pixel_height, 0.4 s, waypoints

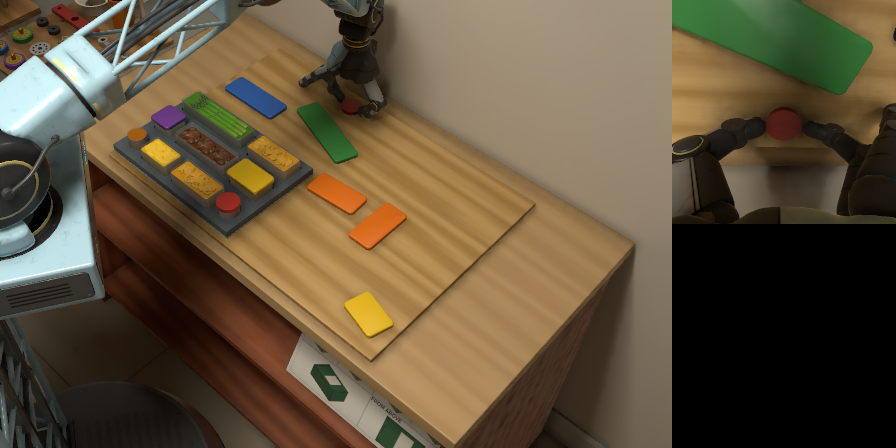R 57 1223 1429, -2 100 2, -73 -3 68, 46, tips 0 -35 159, 30 124 157, 0 34 161, -30 124 157. Base. Camera 1243, 1 75 66, 100 -2 0

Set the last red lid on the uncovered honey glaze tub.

R350108013500500500496t500498504i500496503m500493497r500497503 B500500500
